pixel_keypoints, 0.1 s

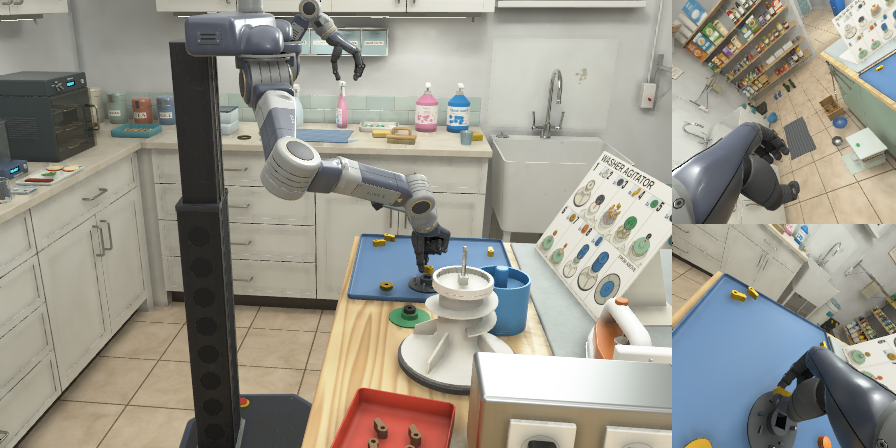R 208 97 1483, 0 94 34, 44 -31 84, 0, tips 15 36 124, 16 57 126, 7 45 63, -10 42 56, -22 42 51. L 35 -470 1981, 0 94 34, -100 1 -2, 40, tips 15 -19 124, 21 -74 125, 4 -75 125, -12 -75 122, -27 -77 109. Base. Camera 635, 0 -94 -34

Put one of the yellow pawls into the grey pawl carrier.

R588491501t501512496i502488495r500500500l500500500 L510220500500279500521279500t500500500i500501500m500499500r500500500l500500500 B500500500
